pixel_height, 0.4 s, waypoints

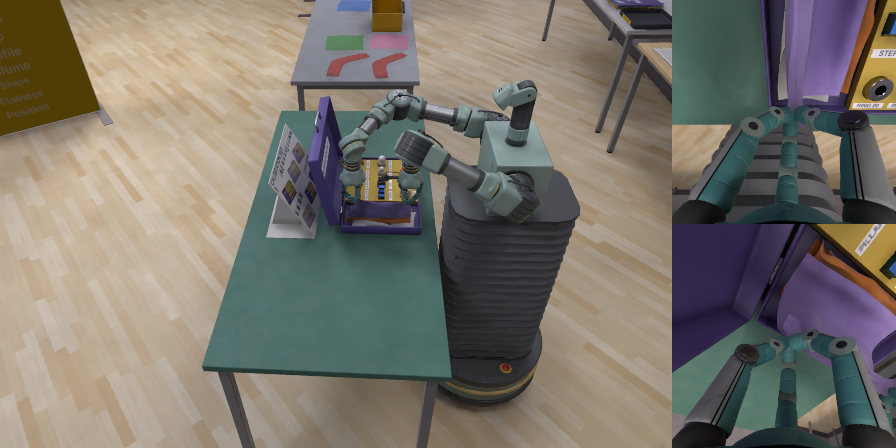R 21 1215 1531, 0 100 0, 100 0 -7, 0, tips 0 -1 146, 12 7 140, -1 8 146. L 230 1215 1506, 0 100 0, -44 0 90, 9, tips 0 21 142, 4 8 146, -5 6 146. Base. Camera 1354, -2 66 75, 100 4 0

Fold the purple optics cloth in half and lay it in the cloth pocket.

R352190165500500500530t500529478i482489489m532474466 L408193164500500500529t500484492i463511466m538512465 B500500500
